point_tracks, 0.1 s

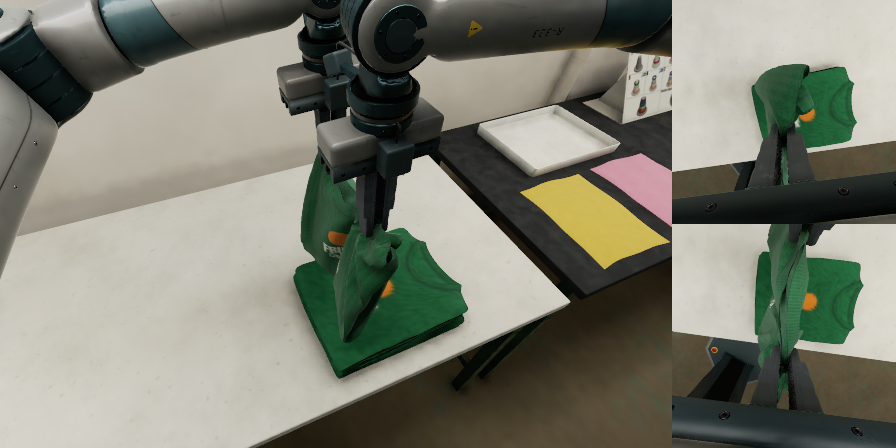R 53 -1 467, 4 65 76, 92 -32 22, 11. L -4 -103 558, 4 65 76, 92 -32 23, 8. Base. Head 0 48. Camera 737, 0 -67 -75
0: (377.3, 153.8, 0.376)
1: (362.6, 226.1, 0.463)
2: (382.2, 219.1, 0.470)
10: (328.3, 95.1, 0.467)
11: (340.0, 160.0, 0.561)
12: (324.7, 164.6, 0.554)
base: (0.000, 0.000, 0.000)
head: (0.000, 0.838)

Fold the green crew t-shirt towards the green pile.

0: (403.6, 144.4, 0.379)
1: (389.6, 216.2, 0.469)
2: (406.0, 209.7, 0.473)
10: (349.7, 88.0, 0.469)
11: (360.5, 152.3, 0.564)
12: (347.4, 157.0, 0.560)
